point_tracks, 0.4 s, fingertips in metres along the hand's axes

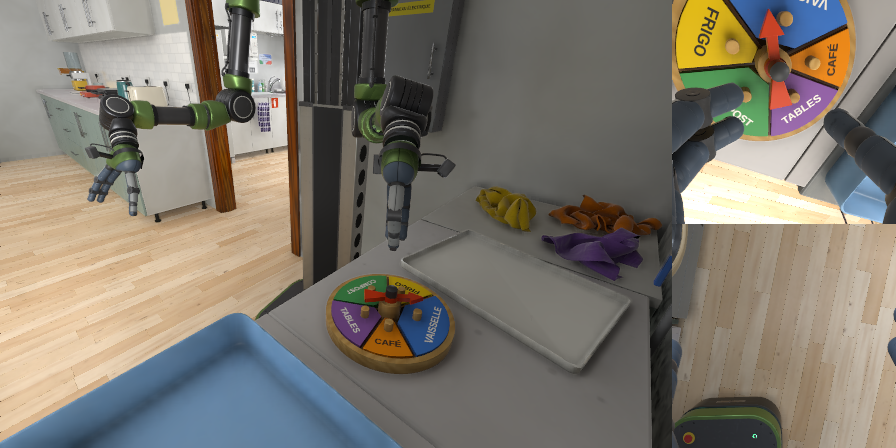R -570 -54 802, -26 96 4, -90 -26 36, 126, tips 0 -75 146, 12 74 147, -12 74 147. L 100 19 526, -2 98 21, -24 20 -95, 50, tips 0 34 146, 12 -33 147, -12 -33 147. Base. Camera 417, 3 -90 -44
0: (124.1, 156.7, 0.797)
1: (132.2, 209.0, 0.776)
2: (95.6, 195.7, 0.828)
3 thumb: (0.000, -0.075, 0.146)
4 index: (0.012, 0.074, 0.147)
5 middle: (-0.012, 0.074, 0.147)
10: (398.8, 161.7, 0.502)
11: (392.8, 239.2, 0.493)
12: (395.3, 229.7, 0.560)
13 thumb: (0.000, 0.034, 0.146)
14 index: (0.012, -0.033, 0.147)
15 middle: (-0.012, -0.033, 0.147)
base: (0.000, 0.000, 0.000)

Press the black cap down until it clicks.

0: (124.1, 156.7, 0.797)
1: (132.1, 209.0, 0.776)
2: (95.6, 195.7, 0.828)
10: (395.8, 152.2, 0.530)
11: (393.6, 221.9, 0.492)
12: (395.6, 223.6, 0.559)
13 thumb: (0.000, 0.033, 0.146)
15 middle: (-0.012, -0.032, 0.147)
